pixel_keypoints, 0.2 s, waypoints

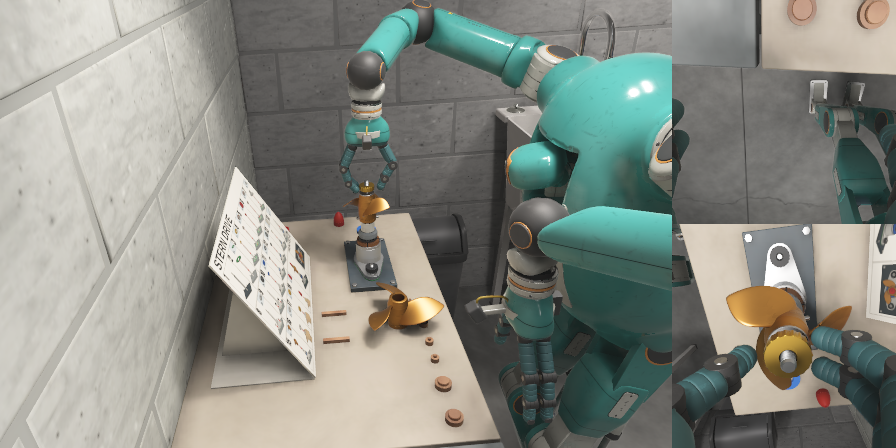R 68 -86 1091, 4 88 47, -100 4 3, 36, tips 0 -27 146, 12 26 147, -12 26 146. L 260 209 735, 6 88 48, -5 -47 88, 126, tips 0 75 145, 12 -74 147, -12 -74 147. Base. Camera 1453, -5 -88 -47

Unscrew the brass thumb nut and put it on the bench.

R530357499541442489520435509t500500500i500499500m500500500 L690616500 B500500500
